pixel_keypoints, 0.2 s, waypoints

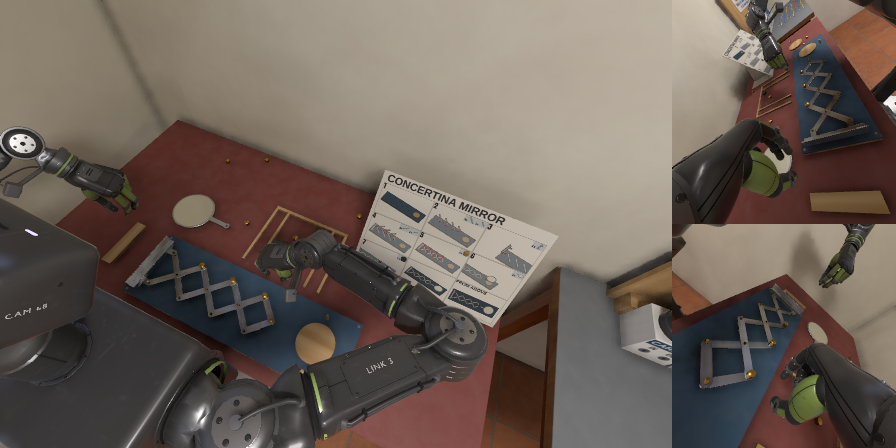R -156 133 802, -9 53 84, -94 -33 11, 16, tips 15 25 124, 15 69 126, 6 44 74, -10 40 66, -22 39 60. L -551 -40 798, -5 54 84, -100 -9 -1, 22, tips 15 -29 124, 24 -65 125, 6 -66 125, -10 -40 66, -22 -39 60. Base. Camera 838, 6 -54 -84

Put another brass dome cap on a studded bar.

R442513537453551533437544532t500500500i500500500m500500500r500500500l500500500 L258429502277474501296477501t500500500i500500500m500500500r500500500l500500500 B500500500
